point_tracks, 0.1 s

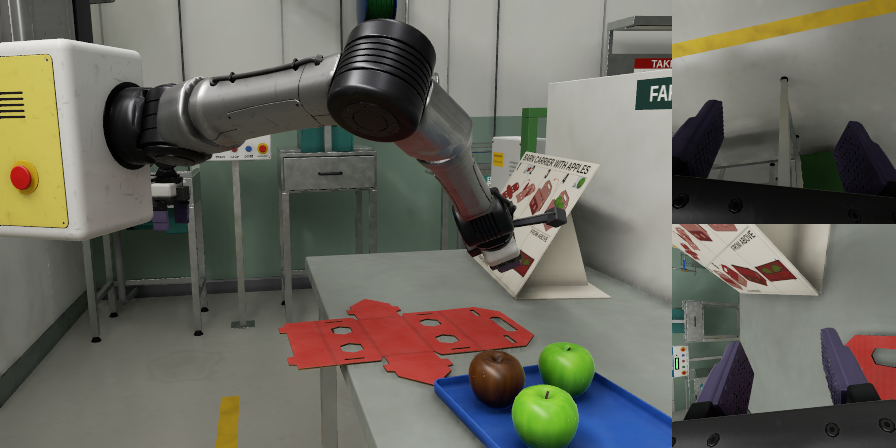R 288 40 1013, 41 29 87, 27 87 -42, 59. L -421 -5 1493, 2 98 18, 23 -18 96, 94. Base. Camera 1209, -2 -98 -18
0: (488.0, 226.5, 0.909)
1: (491.4, 226.6, 1.030)
2: (509.2, 266.5, 0.997)
10: (167.5, 174.6, 1.471)
11: (181.7, 217.4, 1.547)
12: (159.3, 225.3, 1.438)
base: (0.000, 0.000, 0.000)

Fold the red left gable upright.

0: (474.6, 220.2, 0.902)
1: (486.5, 220.9, 1.025)
2: (500.1, 279.9, 0.968)
10: (167.4, 174.5, 1.471)
11: (181.6, 217.3, 1.547)
12: (159.2, 225.2, 1.438)
